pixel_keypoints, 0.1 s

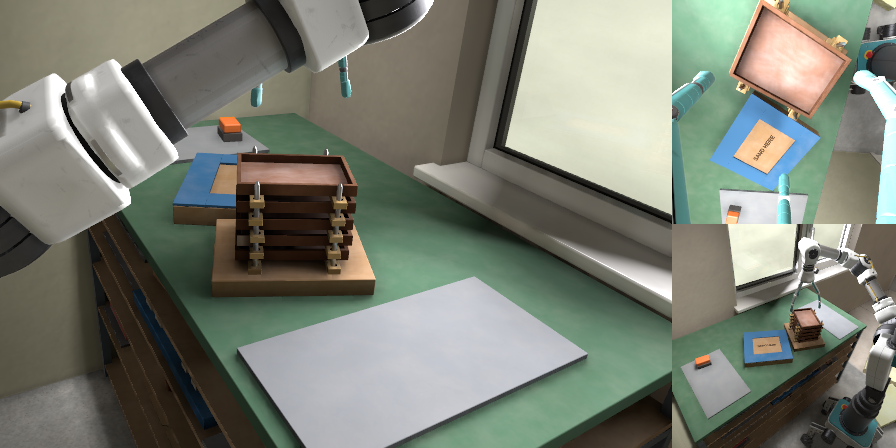R -77 -212 883, -9 90 43, -99 -2 -17, 175, tips 0 -94 200, 82 47 200, -82 48 200. Base. Camera 1290, 8 -89 -44

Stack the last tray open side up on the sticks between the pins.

done
